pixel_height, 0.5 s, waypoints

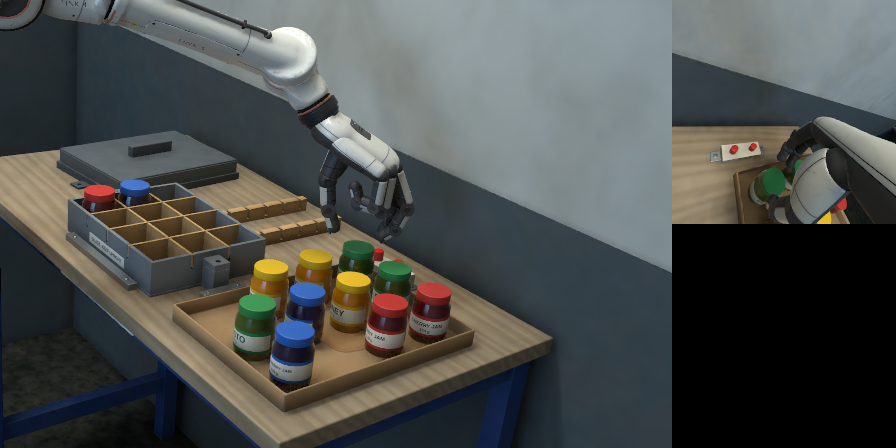R 105 571 1414, 2 100 0, 100 -2 -8, 59, tips 21 27 176, 33 106 178, 9 107 178, -14 57 94, -30 55 85. Base. Camera 690, 4 38 93, 99 -12 0

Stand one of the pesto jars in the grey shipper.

R362225120499500499499t500500500r500501500l500500500 B500501500
